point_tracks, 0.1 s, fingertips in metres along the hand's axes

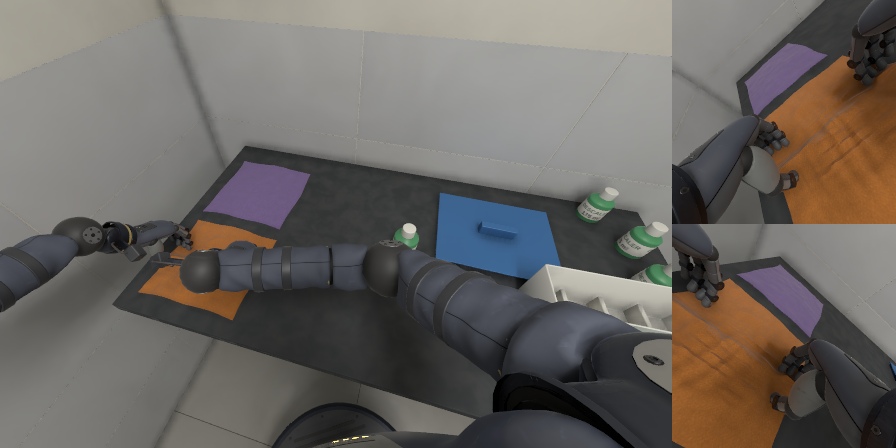R -227 118 674, -5 63 78, 16 -76 63, 34, tips 15 22 124, 21 70 124, 4 74 124, -13 70 122, -28 72 109. L -405 77 708, 6 64 77, -39 72 -57, 40, tips 15 -19 124, 21 -73 125, 4 -75 125, -12 -74 122, -27 -76 109. Base. Head -15 50. Camera 607, 0 -64 -77
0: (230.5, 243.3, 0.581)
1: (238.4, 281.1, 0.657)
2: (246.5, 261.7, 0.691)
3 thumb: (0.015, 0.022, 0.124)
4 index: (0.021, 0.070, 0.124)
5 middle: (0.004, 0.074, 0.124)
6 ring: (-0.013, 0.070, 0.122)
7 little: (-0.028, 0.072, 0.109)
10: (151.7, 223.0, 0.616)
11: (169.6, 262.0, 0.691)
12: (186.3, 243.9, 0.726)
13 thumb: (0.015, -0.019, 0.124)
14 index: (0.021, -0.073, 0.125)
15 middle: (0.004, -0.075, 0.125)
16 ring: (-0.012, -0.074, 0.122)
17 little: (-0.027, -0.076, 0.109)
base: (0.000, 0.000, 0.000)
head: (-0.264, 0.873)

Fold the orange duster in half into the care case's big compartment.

0: (232.3, 243.7, 0.587)
1: (240.1, 280.9, 0.663)
2: (247.9, 262.0, 0.697)
3 thumb: (0.015, 0.023, 0.124)
4 index: (0.021, 0.071, 0.125)
5 middle: (0.004, 0.073, 0.125)
6 ring: (-0.013, 0.069, 0.122)
7 little: (-0.027, 0.071, 0.109)
10: (152.9, 224.0, 0.621)
11: (169.8, 263.5, 0.694)
12: (188.0, 243.7, 0.731)
13 thumb: (0.015, -0.016, 0.125)
14 index: (0.021, -0.076, 0.125)
15 middle: (0.004, -0.076, 0.125)
16 ring: (-0.012, -0.077, 0.122)
17 little: (-0.027, -0.078, 0.109)
